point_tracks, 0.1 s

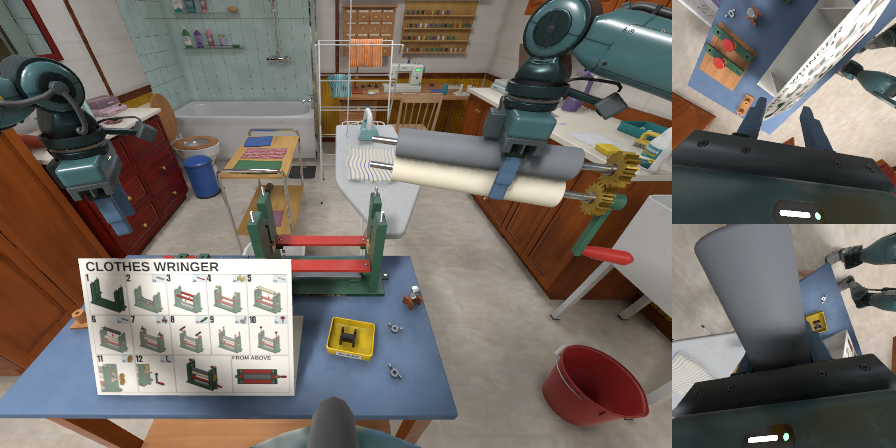R 267 -68 438, 0 79 62, -33 58 -74, 48. L -369 -10 457, -1 79 62, 46 55 -70, 48. Base. Camera 625, 0 -78 -62
0: (526.8, 106.0, 0.364)
1: (492.3, 173.2, 0.463)
2: (497.1, 192.2, 0.413)
10: (83.3, 151.3, 0.383)
11: (121.0, 228.2, 0.433)
12: (125.1, 207.2, 0.480)
base: (0.000, 0.000, 0.000)

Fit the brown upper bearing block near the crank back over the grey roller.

0: (529.0, 101.0, 0.359)
1: (494.1, 171.3, 0.455)
2: (498.4, 187.4, 0.412)
10: (82.4, 151.4, 0.382)
11: (120.3, 228.4, 0.432)
12: (124.6, 207.3, 0.479)
base: (0.001, 0.004, 0.028)
